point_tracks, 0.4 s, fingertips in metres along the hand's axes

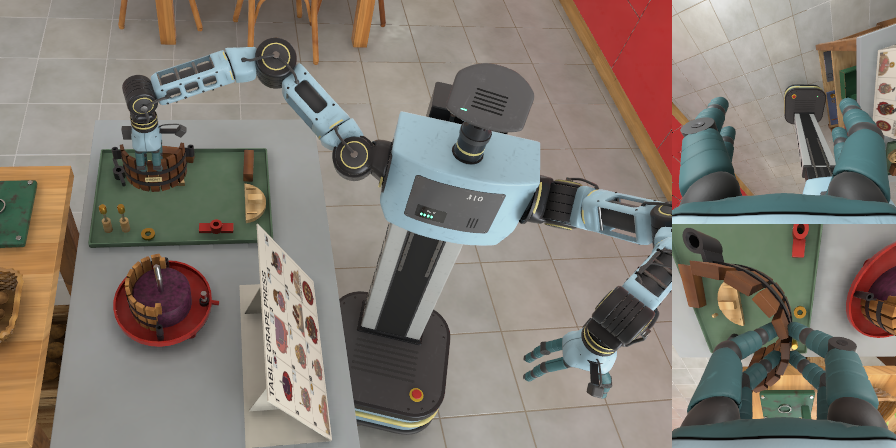R -451 -147 1587, -11 60 79, 13 80 -59, 5, tips 18 -11 130, 19 10 130, -19 11 131, -19 -10 131. L 414 271 1167, -11 60 79, -97 -22 3, 112, tips 19 66 131, 19 -66 131, -19 -66 131, -19 66 131. Base. Camera 1453, 11 -60 -79
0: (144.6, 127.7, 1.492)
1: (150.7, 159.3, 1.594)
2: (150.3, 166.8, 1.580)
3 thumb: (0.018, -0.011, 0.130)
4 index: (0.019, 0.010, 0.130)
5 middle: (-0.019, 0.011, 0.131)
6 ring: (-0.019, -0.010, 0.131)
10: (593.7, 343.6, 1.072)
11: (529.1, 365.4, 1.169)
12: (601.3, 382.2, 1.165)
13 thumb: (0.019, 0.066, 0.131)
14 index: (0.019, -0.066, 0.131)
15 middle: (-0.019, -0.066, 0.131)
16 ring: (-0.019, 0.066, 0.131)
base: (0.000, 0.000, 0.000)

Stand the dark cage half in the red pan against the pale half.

0: (150.1, 119.2, 1.386)
1: (154.5, 154.1, 1.486)
2: (157.4, 160.2, 1.477)
3 thumb: (0.019, 0.001, 0.125)
4 index: (0.019, -0.006, 0.122)
5 middle: (-0.019, -0.007, 0.122)
6 ring: (-0.019, 0.009, 0.122)
10: (593.8, 343.5, 1.072)
11: (529.2, 365.4, 1.169)
12: (601.4, 382.2, 1.165)
